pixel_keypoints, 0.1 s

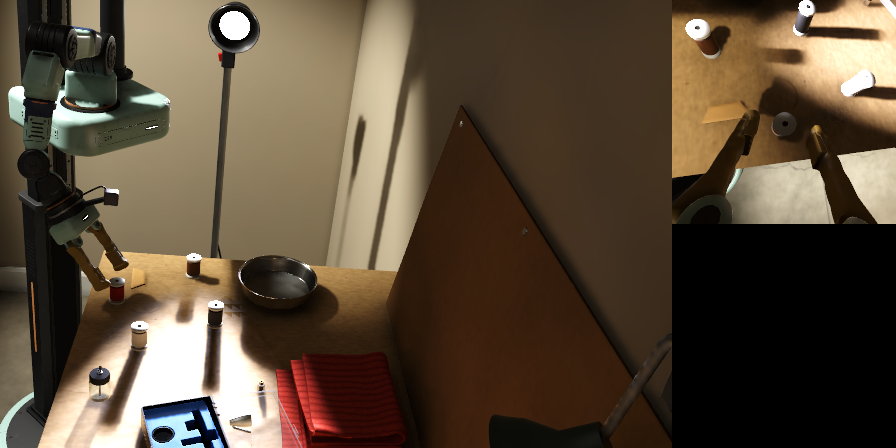R -401 84 1377, 47 83 30, -22 44 -87, 56. Camera 1741, 14 -87 -48

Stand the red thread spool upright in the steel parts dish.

R242501506290568505270600505
